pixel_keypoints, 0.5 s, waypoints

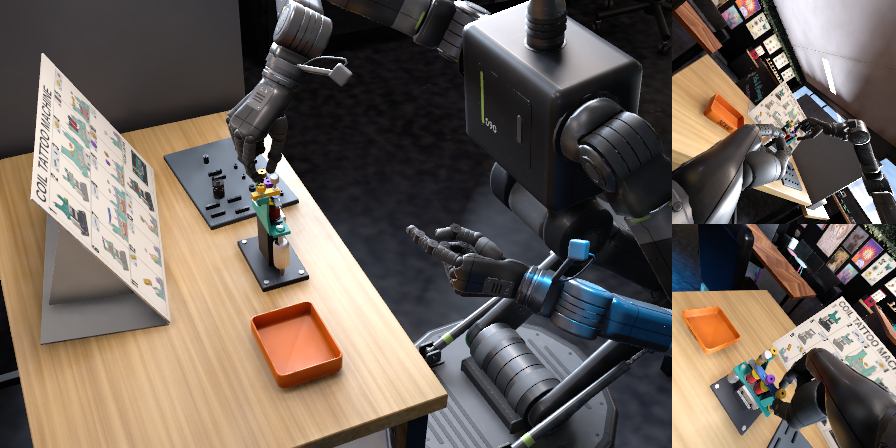R -113 -84 1365, 0 78 63, -71 44 -55, 7, tips 15 32 124, 16 63 125, 7 45 65, -10 41 57, -22 41 53. L 167 4 1288, -42 -66 62, 90 -25 35, 0, tips 33 -78 95, 29 -110 121, 6 -40 64, -10 -38 59, -22 -38 54. Base. Camera 1798, 0 -78 -62

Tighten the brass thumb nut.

R422320501428413500424424500t501504500i501495499m499498509r500499509l501498507 L653588500617500500605505500t500500501i500500500m500500500r500501500l500500500 B500500500
